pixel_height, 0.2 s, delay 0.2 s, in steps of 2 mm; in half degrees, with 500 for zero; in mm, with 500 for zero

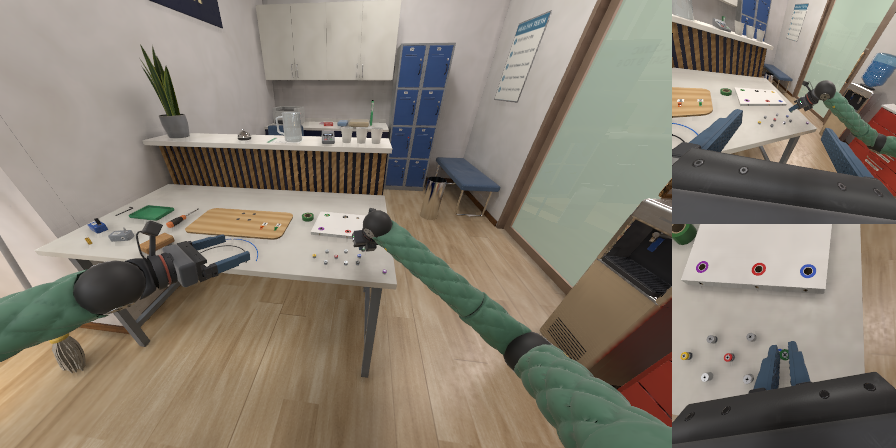R 108 536 697, -9 83 55, 99 0 16, 14. L -250 331 425, 65 16 74, 75 -7 -65, 110. Camera 1394, 0 53 85, 100 0 0

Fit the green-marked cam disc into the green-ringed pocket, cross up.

R351231435500496501486 L230247531
